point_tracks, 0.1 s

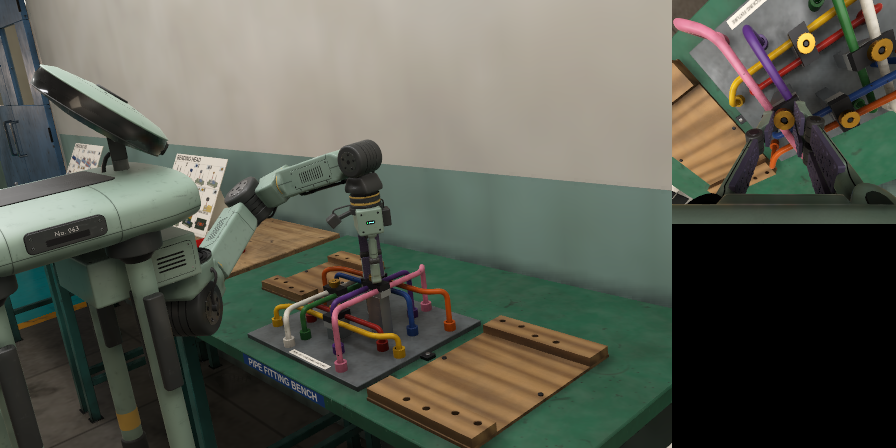R 82 102 1454, 14 96 26, -11 -25 96, 24. Base. Camera 652, -13 -95 -27
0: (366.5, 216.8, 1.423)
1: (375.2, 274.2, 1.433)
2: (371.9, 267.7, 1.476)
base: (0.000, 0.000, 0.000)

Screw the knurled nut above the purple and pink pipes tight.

0: (365.5, 216.1, 1.425)
1: (374.1, 273.0, 1.439)
2: (371.1, 267.1, 1.476)
